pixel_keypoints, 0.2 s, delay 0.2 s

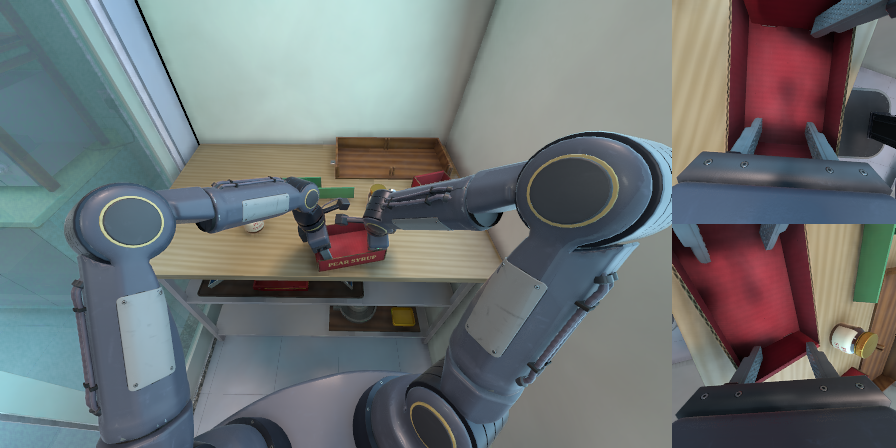R 105 30 725, 5 25 97, -2 -97 25, 63. L -26 71 730, 25 61 75, 21 73 -65, 62. Base. Camera 606, 0 -67 -74

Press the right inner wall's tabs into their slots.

R541498505540533504537495503 L477502510493558505487522512 B500500500
